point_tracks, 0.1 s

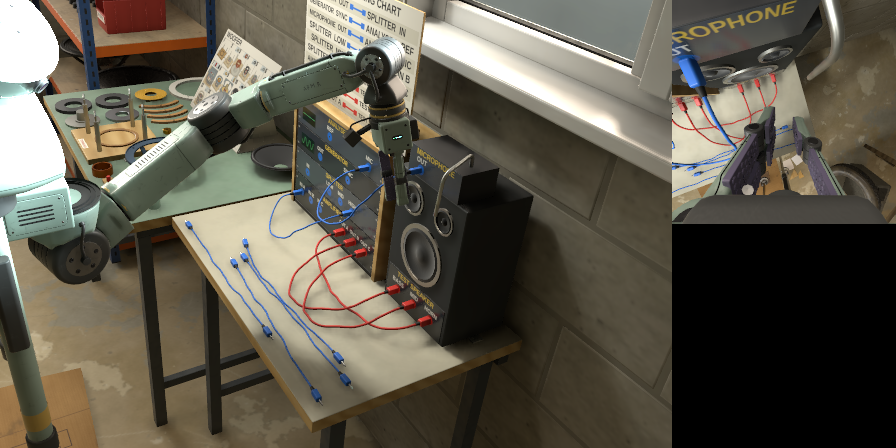R 117 -58 1259, 17 89 43, 21 39 -89, 21. Base. Camera 954, 7 -85 -52
0: (389.5, 130.0, 1.208)
1: (395.1, 187.5, 1.278)
2: (401.6, 195.4, 1.241)
base: (0.000, 0.000, 0.000)

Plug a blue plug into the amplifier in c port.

0: (383.5, 151.5, 1.205)
1: (389.9, 208.4, 1.274)
2: (392.7, 217.3, 1.237)
